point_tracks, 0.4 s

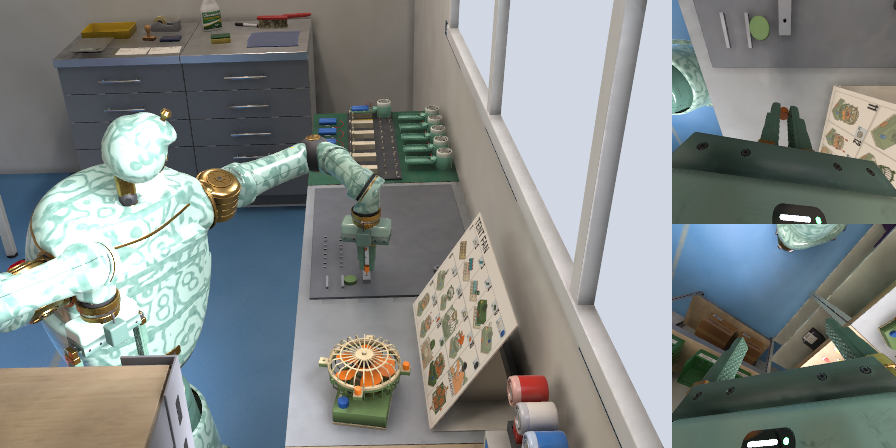R -377 246 1261, 3 86 50, 63 -41 66, 110. L 75 97 1780, 4 86 51, 97 8 -21, 12. Base. Camera 1113, -3 -86 -50
0: (99.8, 311.2, 1.201)
1: (80.6, 389.1, 1.218)
2: (143.8, 347.9, 1.304)
10: (365.2, 220.4, 1.718)
11: (372.7, 263.9, 1.776)
12: (359.6, 262.6, 1.783)
base: (0.000, 0.000, 0.000)

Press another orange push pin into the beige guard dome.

0: (99.7, 311.3, 1.201)
1: (80.5, 389.1, 1.218)
2: (143.7, 347.9, 1.304)
10: (366.2, 238.7, 1.624)
11: (371.5, 283.9, 1.683)
12: (362.8, 283.1, 1.687)
